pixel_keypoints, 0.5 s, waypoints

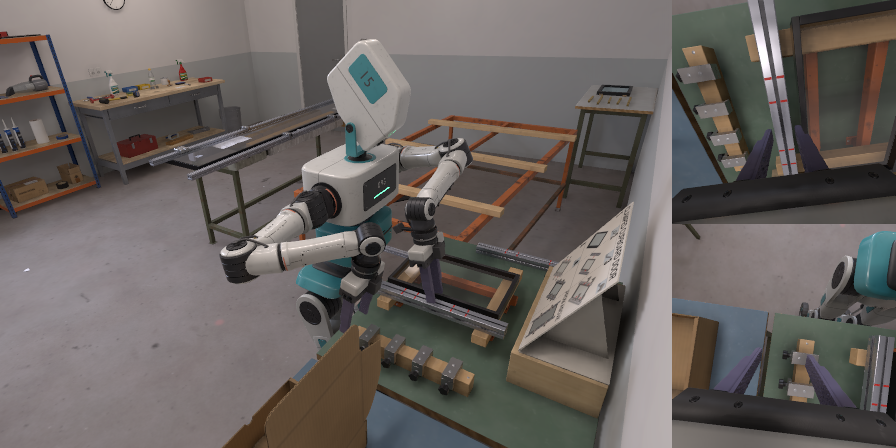R 48 246 1100, -11 82 57, 58 -41 71, 80. L 277 196 1190, 22 91 35, 57 -41 71, 41. Base. Camera 880, -5 -88 -47

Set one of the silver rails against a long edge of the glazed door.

R524589500 L593540515607580531590612497 B500500500
